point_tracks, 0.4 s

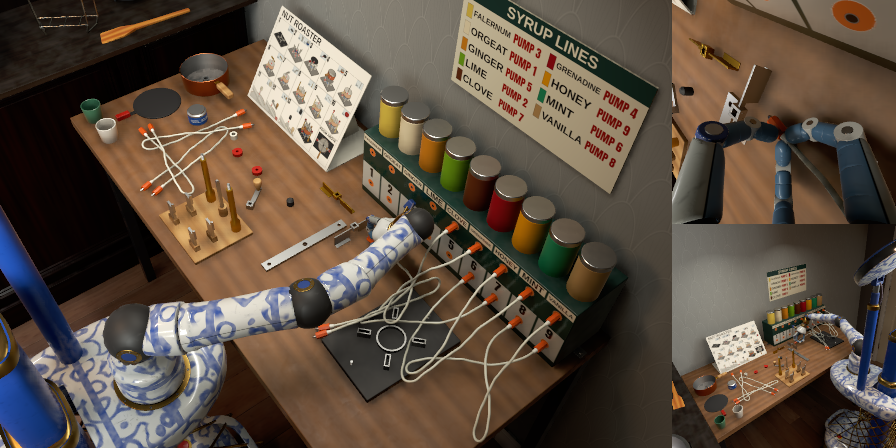R 98 47 1680, -31 18 93, 46 89 -2, 10, tips 0 -16 131, 10 5 131, -10 5 131. Base. Camera 1324, 0 -65 -76
0: (392.6, 233.6, 1.568)
1: (371.2, 236.2, 1.680)
2: (376.6, 246.6, 1.680)
3: (0.000, -0.016, 0.131)
4: (0.010, 0.005, 0.131)
5: (-0.010, 0.005, 0.131)
base: (0.000, 0.000, 0.000)

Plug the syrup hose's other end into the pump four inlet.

0: (392.6, 231.5, 1.562)
1: (372.0, 235.9, 1.674)
2: (375.6, 243.0, 1.674)
3: (0.000, -0.013, 0.131)
4: (0.006, 0.004, 0.130)
5: (-0.005, 0.003, 0.130)
